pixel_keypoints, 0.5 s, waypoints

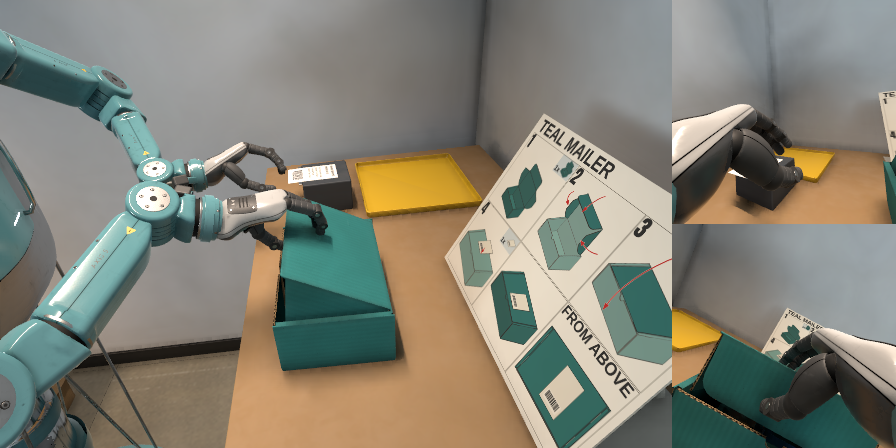R -57 17 711, 55 48 68, 81 -51 -29, 51, tips 16 12 124, 21 77 125, 4 80 125. L -123 -93 902, 89 43 16, -37 89 -27, 31, tips 15 -24 124, 21 -69 125, 4 -69 125. Base. Camera 512, -9 -85 -52

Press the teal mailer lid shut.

R405479521450543511475512514t499504500i500499500m500497500 L381377545430429572438401554t500500500i500499500m500500500 B500501500
